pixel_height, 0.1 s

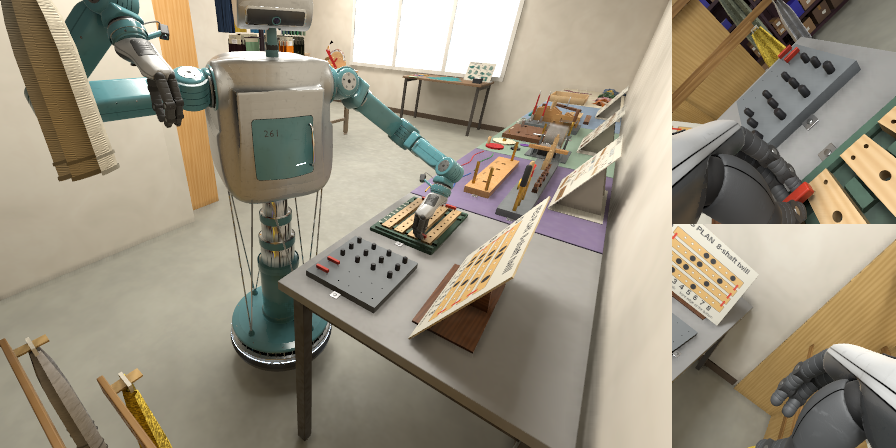R -327 163 675, 0 100 0, 72 0 -69, 33, tips 15 23 124, 24 71 125, 6 70 125. L 302 569 934, 0 100 0, 61 0 79, 6, tips 15 -36 124, 24 -56 125, 6 -56 125. Base. Camera 595, 2 50 86, 100 -4 0

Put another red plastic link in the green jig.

R166116432500500500499t500500500 L420232026500500500502t500501500i500499500m500499500 B500500500
